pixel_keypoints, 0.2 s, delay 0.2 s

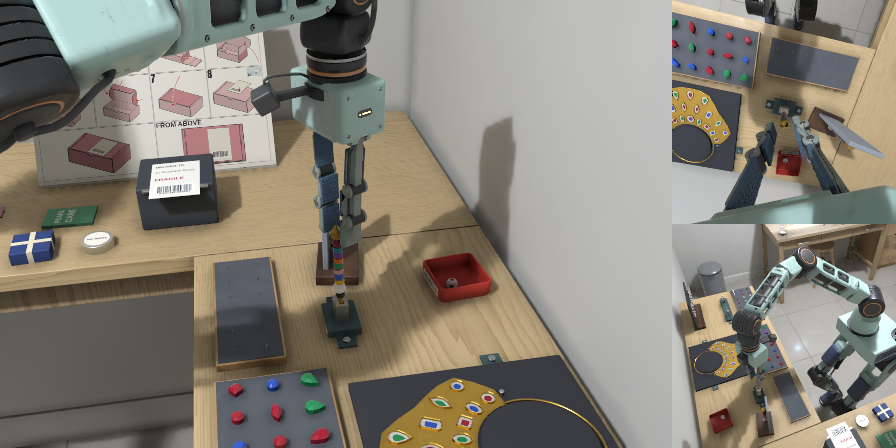R 5 -4 845, 2 85 52, -60 -41 69, 30. Base. Camera 594, -2 -85 -52

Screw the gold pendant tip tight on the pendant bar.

R501355500507498512498488488 B500500500
